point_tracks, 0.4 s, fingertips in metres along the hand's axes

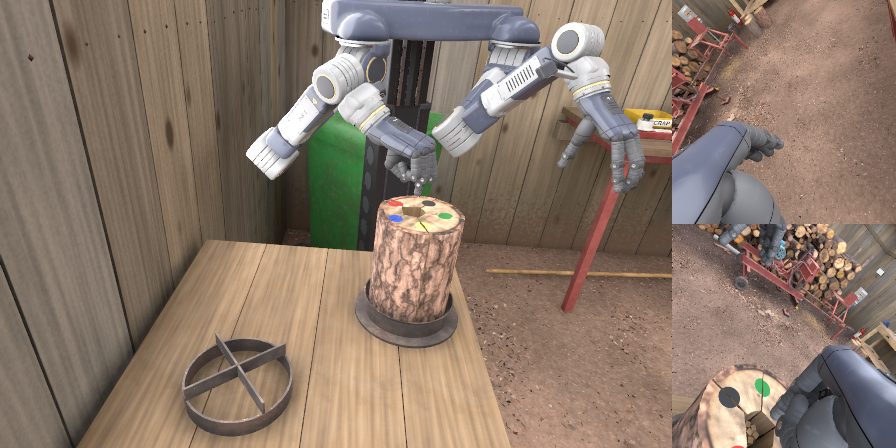R 145 -60 778, 17 91 38, 88 4 -48, 0, tips 21 44 81, 18 47 124, 6 43 75, -10 40 66, -23 38 60. L 465 -92 797, -5 87 49, -45 -45 77, 96, tips 15 12 123, 21 -106 124, 4 -106 125, -13 -107 122, -28 -104 102. Base. Camera 586, 5 -87 -48
0: (409.6, 122.2, 0.732)
1: (411.0, 189.5, 0.783)
2: (421.9, 189.5, 0.773)
3 thumb: (0.021, 0.044, 0.081)
4 index: (0.018, 0.047, 0.124)
5 middle: (0.006, 0.043, 0.075)
6 ring: (-0.010, 0.040, 0.066)
7 little: (-0.023, 0.038, 0.060)
10: (613.5, 106.7, 0.739)
11: (562.8, 161.6, 0.842)
12: (620.3, 184.9, 0.753)
13 thumb: (0.015, 0.012, 0.123)
14 index: (0.021, -0.106, 0.124)
15 middle: (0.004, -0.106, 0.125)
16 ring: (-0.013, -0.107, 0.122)
17 little: (-0.028, -0.104, 0.102)
base: (0.000, 0.000, 0.000)

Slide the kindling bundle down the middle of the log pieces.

0: (408.2, 132.9, 0.743)
1: (409.5, 198.8, 0.792)
2: (420.0, 199.2, 0.782)
4 index: (0.017, 0.048, 0.125)
7 little: (-0.022, 0.038, 0.060)
